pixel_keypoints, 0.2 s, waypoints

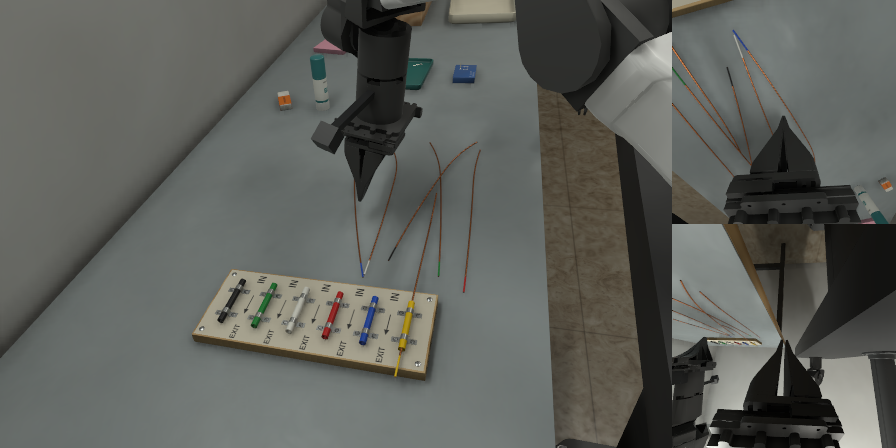R 330 -158 692, -22 97 -11, 90 16 -40, 4. L 32 -40 654, -2 75 66, -91 -28 30, 0. Camera 1214, -10 -78 -61

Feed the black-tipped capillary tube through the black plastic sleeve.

R758198499735320499754322499 L559311503541436506569447494
